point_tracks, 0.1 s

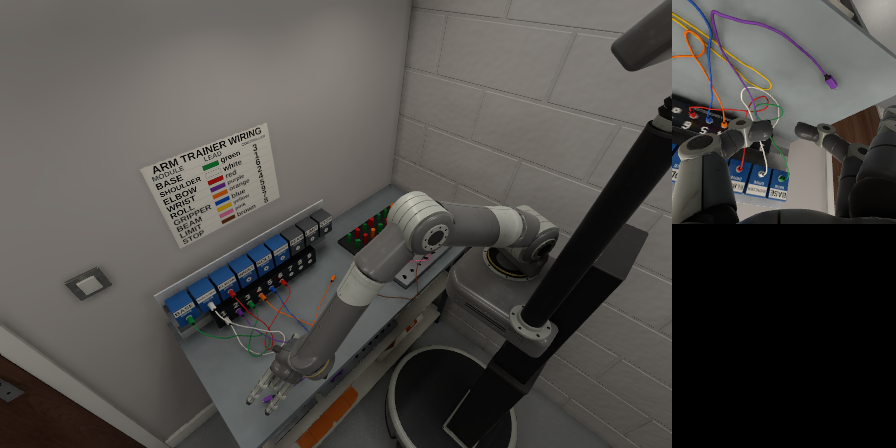R -168 421 961, -41 41 82, -40 72 -56, 26, tips 0 -26 158, 30 125 157, 0 24 160, -30 125 157. Base. Camera 1084, -2 -74 -67
0: (291.6, 358.9, 0.863)
1: (283.7, 353.9, 0.974)
2: (276.1, 368.6, 0.948)
3: (0.000, -0.026, 0.158)
4: (0.030, 0.125, 0.157)
5: (0.000, 0.024, 0.160)
6: (-0.030, 0.125, 0.157)
base: (0.000, 0.000, 0.000)

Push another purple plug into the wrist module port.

0: (290.9, 358.0, 0.868)
1: (279.8, 356.4, 0.972)
2: (274.1, 371.9, 0.944)
6: (-0.030, 0.126, 0.156)
